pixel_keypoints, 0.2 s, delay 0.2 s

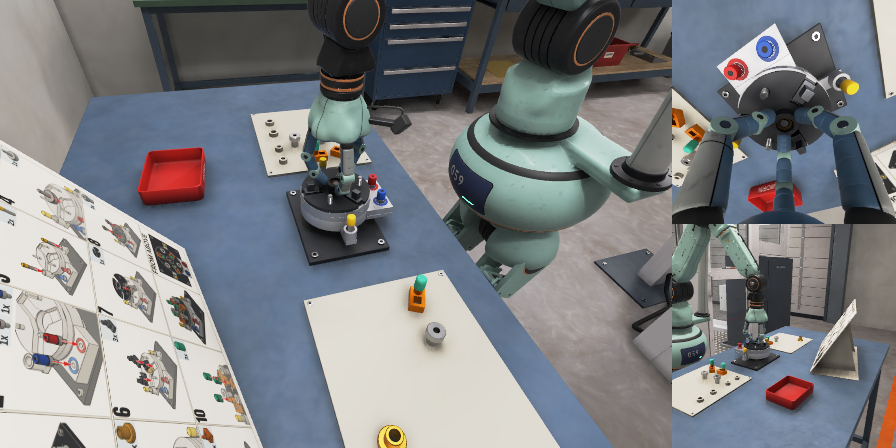R 0 -74 611, -5 73 68, -68 47 -56, 26, tips 0 -20 147, 19 11 147, -18 10 147. Base. Camera 453, 4 -73 -68

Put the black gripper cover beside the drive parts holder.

R504318482506417478493428491t500513494i484490491m514491492
